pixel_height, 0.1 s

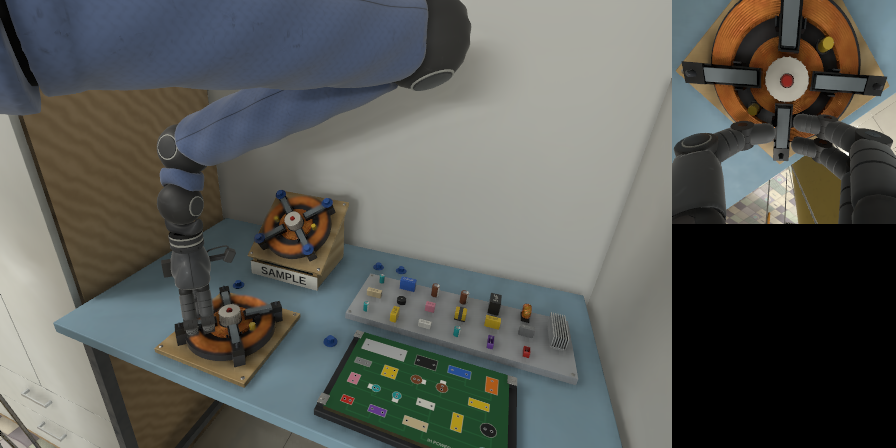R -273 530 624, -1 100 -1, 38 -1 -93, 19, tips 0 -22 159, 15 20 160, -15 20 160. Base. Camera 583, 1 44 90, 100 -1 0

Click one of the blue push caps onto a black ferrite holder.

R199317063500500500501t500500500i500500500m500500500 B500500500
